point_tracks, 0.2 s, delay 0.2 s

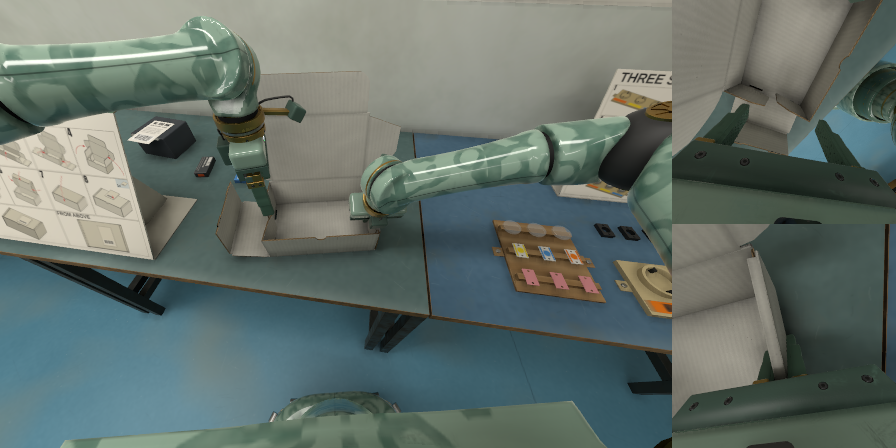R 83 -16 572, -2 22 98, 100 -5 3, 9. L -136 -65 445, 2 62 78, 24 76 -61, 93. Base. Camera 469, 0 -61 -80
0: (377.7, 201.4, 0.455)
1: (362.5, 216.8, 0.571)
2: (374.0, 216.2, 0.572)
10: (244.2, 131.4, 0.351)
11: (266.3, 210.4, 0.411)
12: (263.1, 171.1, 0.480)
base: (0.000, 0.000, 0.000)

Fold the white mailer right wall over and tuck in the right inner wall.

0: (388.2, 206.4, 0.448)
1: (373.5, 220.4, 0.566)
2: (381.6, 220.2, 0.566)
10: (238.8, 128.3, 0.349)
11: (275.2, 209.3, 0.399)
12: (255.3, 172.4, 0.479)
